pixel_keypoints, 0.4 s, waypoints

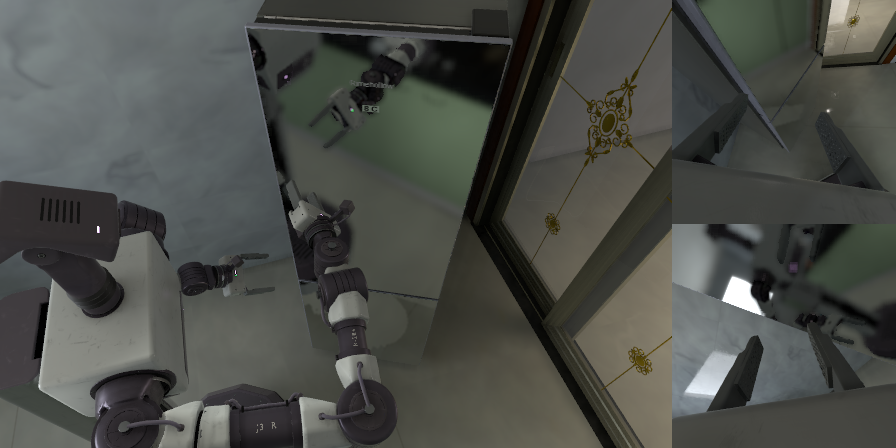R -82 -79 1059, -32 -67 67, 65 35 67, 59. L -206 146 1350, 79 -1 61, 22 94 -28, 92. Camera 2048, -4 -61 -79

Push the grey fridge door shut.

R480510487446441473483473503 L394576500434598500428545500
